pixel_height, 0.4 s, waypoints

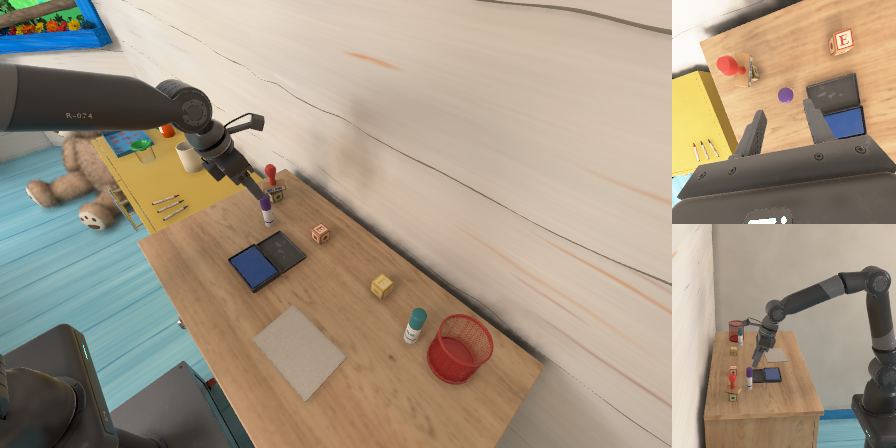R -194 435 530, 26 94 22, 64 0 -77, 54. Camera 569, -1 73 69, 100 1 0

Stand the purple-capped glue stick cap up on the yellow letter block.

R261199088500502499500
